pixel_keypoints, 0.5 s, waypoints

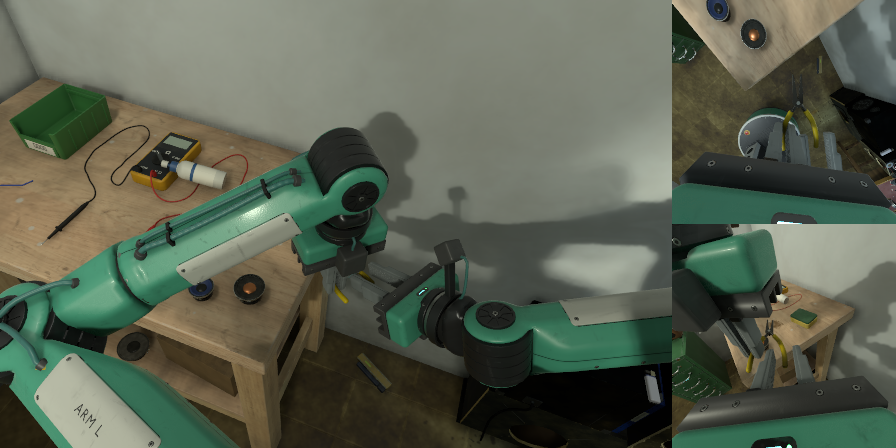R 46 76 644, -63 -26 73, 75 -46 48, 26. L -2 81 629, -7 66 75, 91 -27 32, 6. Camera 707, 7 -66 -75

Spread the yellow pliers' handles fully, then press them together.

R595628500521588503540568498 L504501499504581498491588501
